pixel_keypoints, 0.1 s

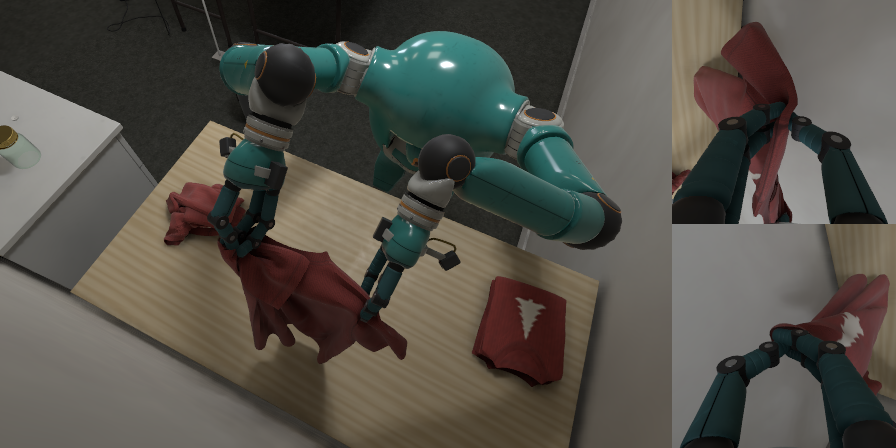R -144 27 540, -35 89 28, 58 -3 82, 0, tips 0 -1 142, 12 -4 142, -12 8 147. L 47 124 565, -41 87 26, -7 25 -97, 0, tips 0 6 146, 12 -6 147, -12 -6 148. Base. Camera 950, 1 -44 -90

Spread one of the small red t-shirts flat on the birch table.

R422409508392530503402527505t500518488i500491495m500477488 L580522454542638454543629456t500486494i500511495m500511495 B500500500
